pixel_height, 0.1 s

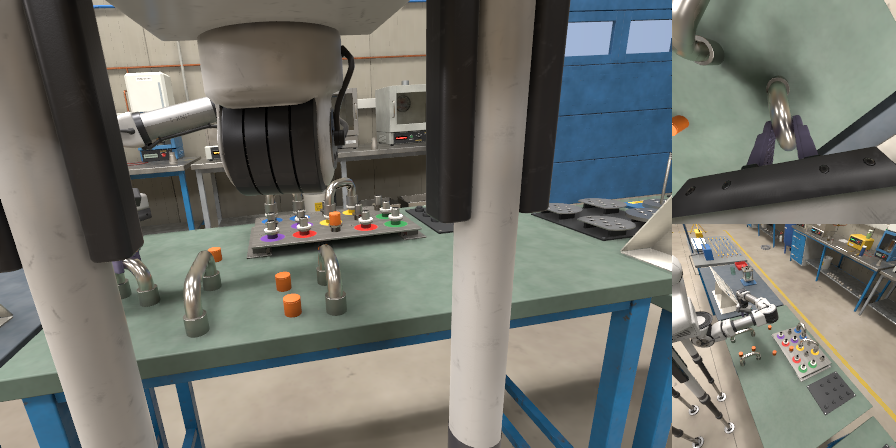R -405 238 627, 0 100 0, -41 0 -91, 25. Base. Camera 313, -2 29 96, 100 6 0

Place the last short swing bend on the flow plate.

R125258083500500500489
